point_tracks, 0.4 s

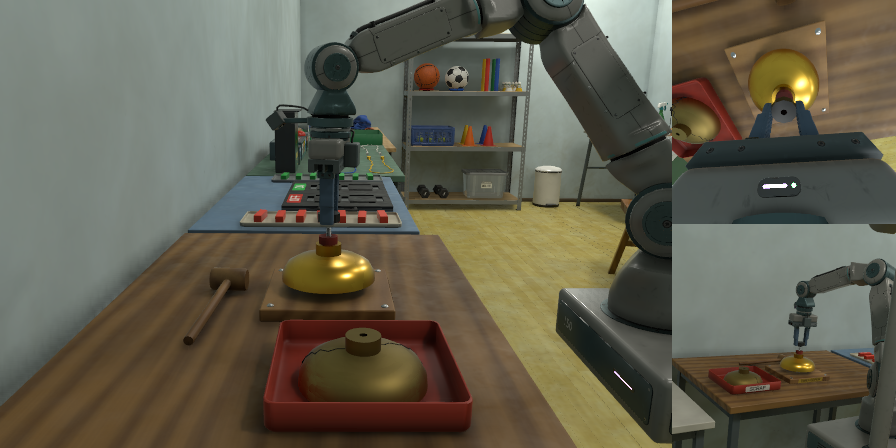R -11 -15 918, -2 97 23, 15 -23 96, 32. Camera 338, 0 -97 -23
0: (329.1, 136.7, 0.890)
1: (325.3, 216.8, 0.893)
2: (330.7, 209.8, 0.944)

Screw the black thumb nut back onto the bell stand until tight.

0: (329.4, 142.5, 0.892)
1: (326.1, 221.8, 0.899)
2: (330.5, 215.9, 0.940)
